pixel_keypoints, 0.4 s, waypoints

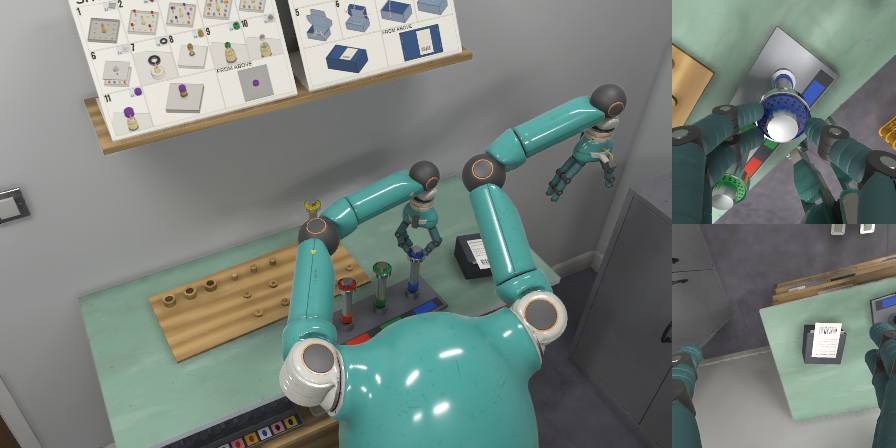R 576 -86 1540, 1 74 67, -96 18 -19, 126, tips 0 -75 146, 12 74 147, -12 74 147. L 210 60 1697, 1 74 67, 90 29 -34, 31, tips 0 25 146, 12 -24 147, -12 -23 147. Base. Camera 1376, -1 -74 -67

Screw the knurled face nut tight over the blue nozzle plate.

R755382500 L583481501589528511569538491t500500500i500500500m500499500
